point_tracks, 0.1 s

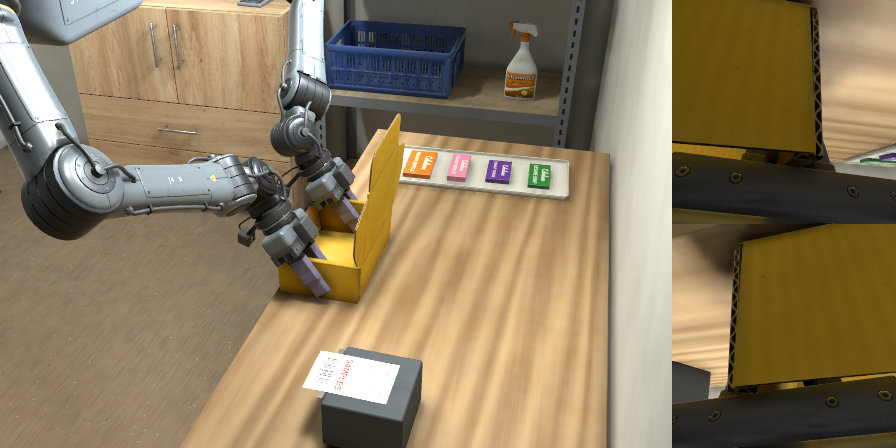R -21 98 1293, 57 79 22, 32 -46 83, 28. L 45 -4 1458, 59 76 29, 31 -54 78, 15. Base. Camera 784, -2 -85 -52
0: (280.8, 225.1, 1.266)
1: (317.7, 288.5, 1.273)
2: (327.1, 273.5, 1.313)
10: (321.3, 172.4, 1.423)
11: (361.0, 216.3, 1.471)
12: (355.9, 226.0, 1.444)
base: (0.000, 0.000, 0.000)

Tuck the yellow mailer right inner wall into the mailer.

0: (281.4, 225.7, 1.268)
1: (316.8, 291.1, 1.266)
2: (328.3, 274.3, 1.315)
10: (320.0, 174.8, 1.424)
11: (359.8, 218.3, 1.472)
12: (355.3, 227.1, 1.449)
